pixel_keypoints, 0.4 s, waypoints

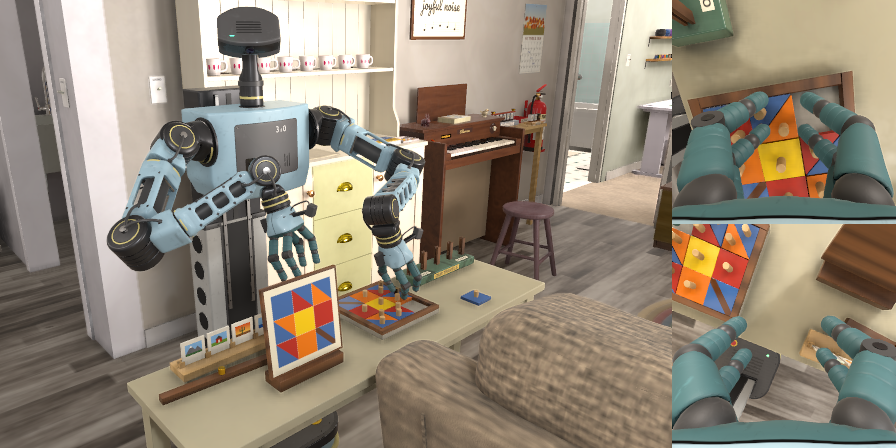R -80 93 1225, 33 93 15, -43 29 -86, 69, tips 19 -43 131, 19 43 131, -19 43 131, -19 -43 131. L 164 153 1361, 28 84 46, 52 27 -81, 29, tips 19 23 131, 19 -23 132, -19 -22 131, -19 23 131. Base. Camera 1407, 0 -95 -31

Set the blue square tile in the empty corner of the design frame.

R444485500473550502452573498i500500500m500501500r500500500 L569511502587580493577567501t500500500i500500500m500500500r500500500 B500500500
